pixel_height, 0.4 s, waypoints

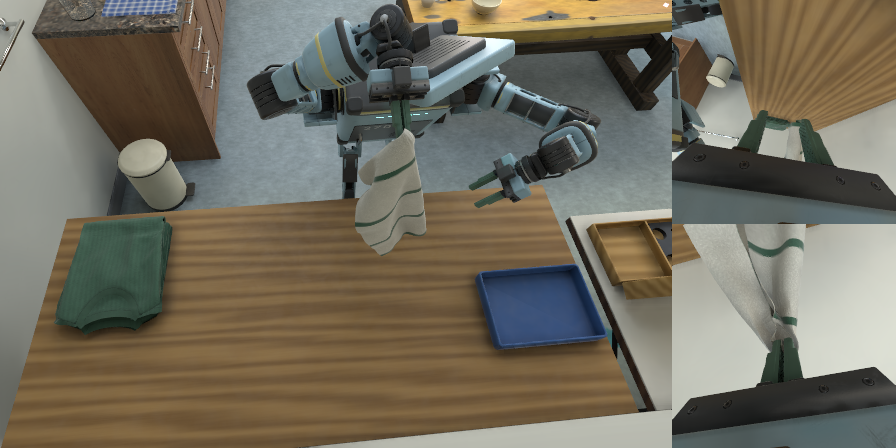R 132 564 517, 10 43 -90, 99 0 11, 3. L 384 867 579, -70 71 -7, 10 1 -99, 45. Base. Camera 1172, 1 87 49, 100 -1 0

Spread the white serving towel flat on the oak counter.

R402133607500500500502 L476194305 B501438499
